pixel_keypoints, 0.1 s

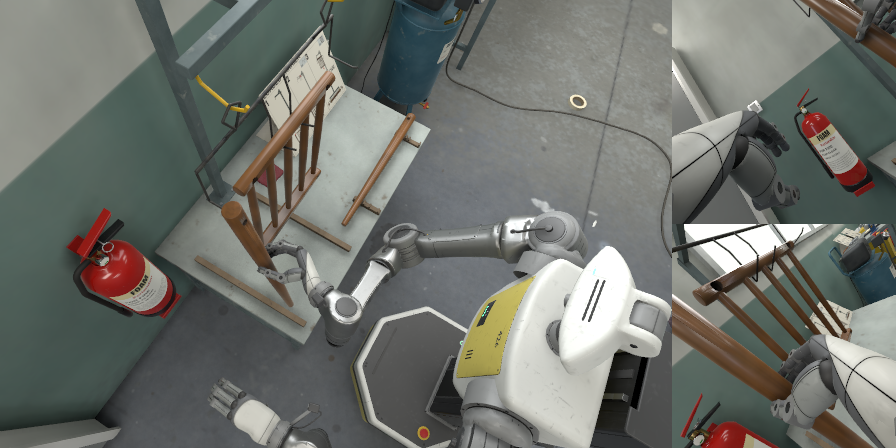R -170 88 949, -98 -7 18, 14 -88 45, 30, tips 15 28 134, 25 74 135, 7 74 135, -11 73 132. L -249 397 931, -67 -7 74, 55 62 56, 52, tips 13 -17 134, 25 -85 135, 7 -85 135, -11 -85 131. Base. Camera 1373, 9 -39 -92

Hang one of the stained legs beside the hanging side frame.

R473556506423559507426540500t500542481i497476491m499486494r500494498 L421780500406758502383738498t500500500i500500500m500500499r500500500 B500500500
